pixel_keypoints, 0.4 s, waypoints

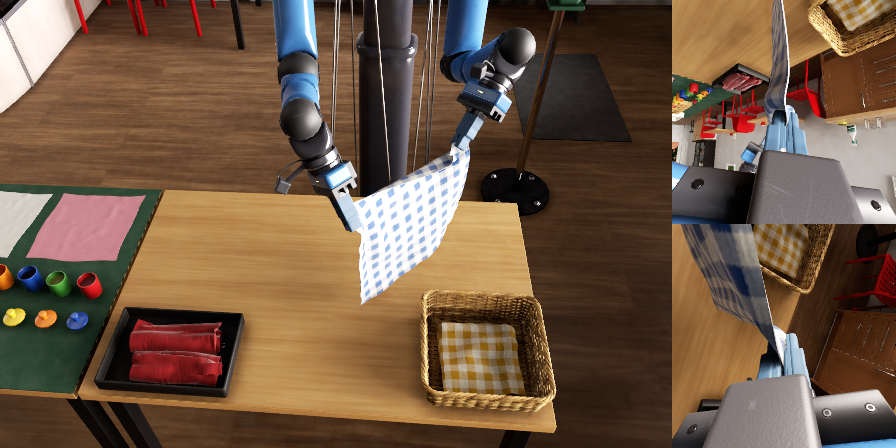R 31 -2 1133, 43 84 33, 41 15 -90, 6. L 260 -171 1230, -49 86 14, 57 44 -69, 2. Base. Camera 1156, -3 -70 -72

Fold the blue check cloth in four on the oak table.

R504397483523482480529484485 L663305522638382521633379517 B500500500
